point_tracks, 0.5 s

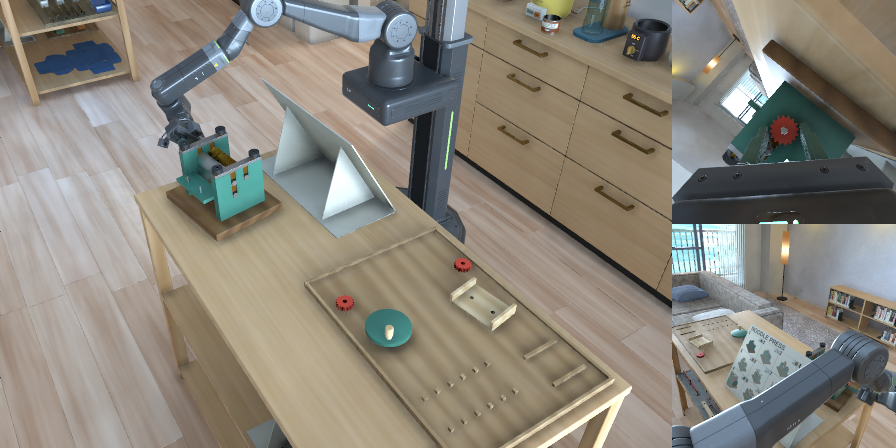R -382 -171 1780, 38 78 -50, 53 26 81, 45. Base. Camera 1073, 0 -78 -63
0: (183.0, 128.9, 1.839)
1: (186.0, 156.3, 1.754)
2: (202.7, 164.2, 1.806)
base: (0.000, 0.000, 0.000)

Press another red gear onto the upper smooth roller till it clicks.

0: (181.0, 122.8, 1.852)
1: (184.2, 149.8, 1.767)
2: (200.3, 157.7, 1.817)
